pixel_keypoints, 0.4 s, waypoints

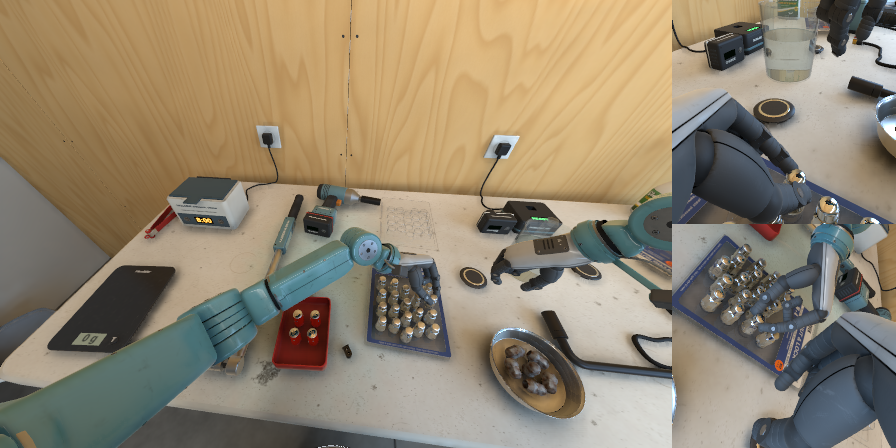R 352 118 448, 18 67 72, -90 -18 39, 18, tips 15 24 124, 16 70 125, 7 44 74. L 222 165 518, 45 88 15, -76 46 -46, 3, tips 15 -33 124, 16 -59 125, 6 -44 63. Base. Head 6 43. Camera 533, 0 -73 -68

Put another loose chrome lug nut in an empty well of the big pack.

R703533499685590500663582500t500500500i500500500m500499500 L572543517591611517595605511t502484494i503516494m500500500 B500500500
